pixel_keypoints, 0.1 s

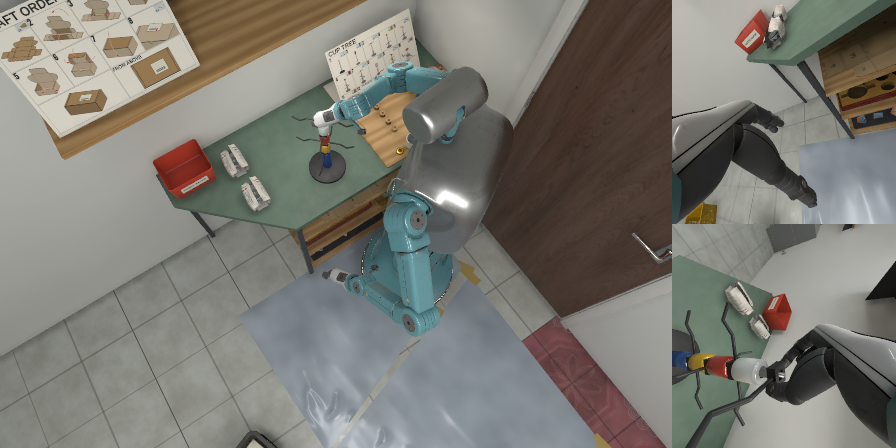R -46 -373 1693, -10 -21 97, -96 28 -4, 17, tips 16 26 125, 16 70 125, 6 45 63. L 19 223 1828, 3 36 93, 89 42 -19, 96, tips 15 12 123, 21 -106 124, 4 -106 125. Base. Camera 2586, -3 -36 -93

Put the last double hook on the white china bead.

R489346505489345505483347505t501512497i501488497m500500500 L503572500i500500500m500500500 B500500500
